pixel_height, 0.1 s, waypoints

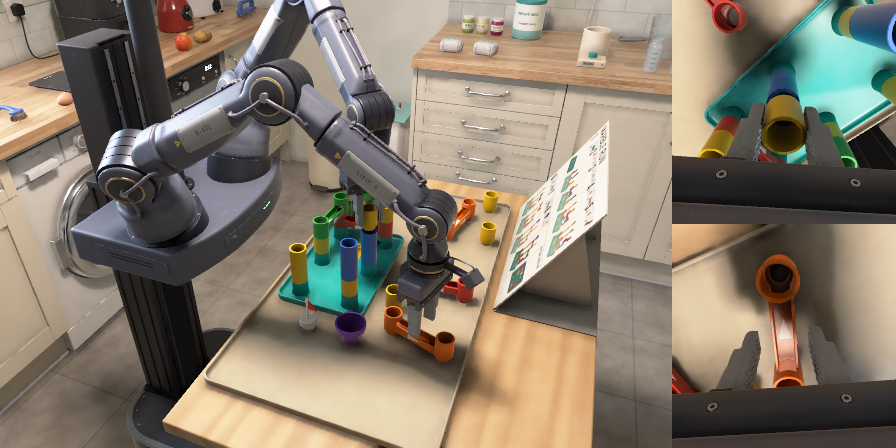R 141 694 739, -1 100 0, -63 0 -78, 42. L 55 605 952, 0 100 0, -93 0 -36, 33. Base. Camera 761, -1 55 84, 100 2 0

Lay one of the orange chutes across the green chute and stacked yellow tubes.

R423332042500500500500 L368220146500500500468 B500500500
